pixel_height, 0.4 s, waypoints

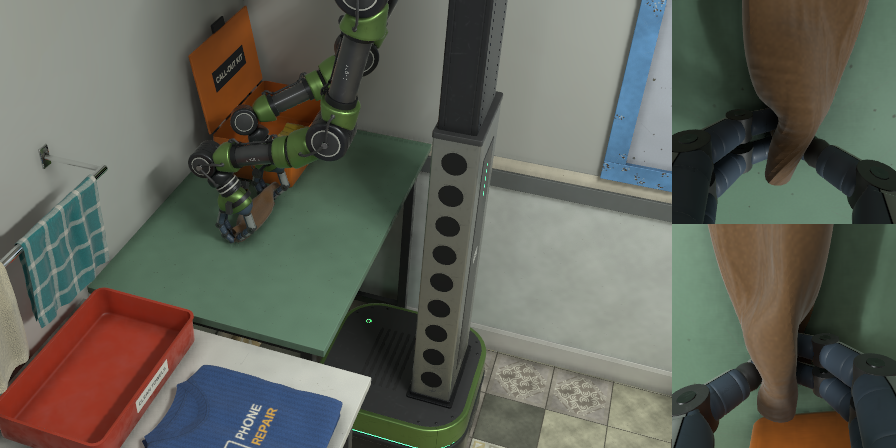R -169 1385 1959, -1 100 1, -94 -1 34, 1, tips 0 -9 142, 12 9 145, -12 8 144. L -246 1384 1766, -2 100 1, 94 2 -34, 1, tips 0 7 141, 12 -11 145, -12 -11 145. Base. Camera 1401, 1 60 80, 100 -1 0

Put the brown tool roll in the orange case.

R270189028502500506499t500518491i500485494m500485493 L236233028501500505499t500484492i500516493m500516493 B500500500
